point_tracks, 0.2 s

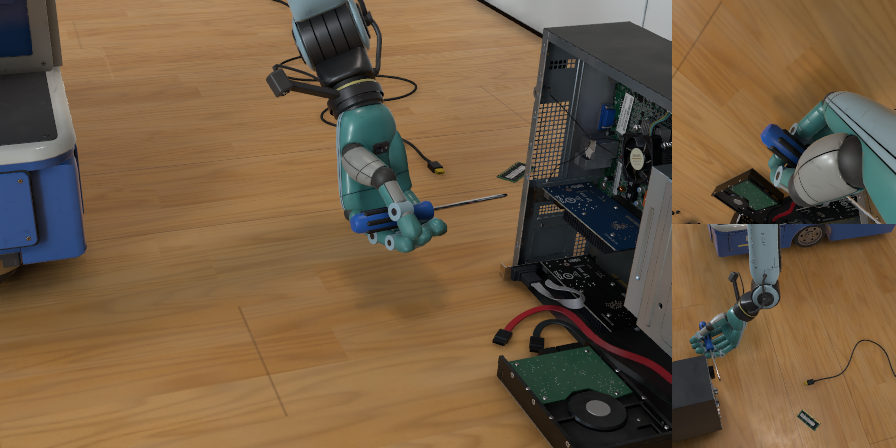R 79 7 1008, 50 55 -67, -11 81 58, 0, tips 19 55 146, 26 65 149, 5 59 148, -15 56 144, -33 74 130. Camera 573, 3 -88 -47
0: (351.8, 172.0, 1.089)
1: (410.4, 222.2, 1.003)
2: (407.4, 237.2, 1.014)
3: (0.019, 0.055, 0.146)
4: (0.026, 0.065, 0.149)
5: (0.005, 0.059, 0.148)
6: (-0.015, 0.056, 0.144)
7: (-0.033, 0.074, 0.130)

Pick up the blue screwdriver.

0: (347.2, 172.3, 1.088)
1: (405.4, 222.5, 1.002)
2: (402.4, 237.6, 1.013)
3: (0.019, 0.062, 0.143)
4: (0.024, 0.056, 0.146)
5: (0.006, 0.058, 0.147)
7: (-0.032, 0.073, 0.130)
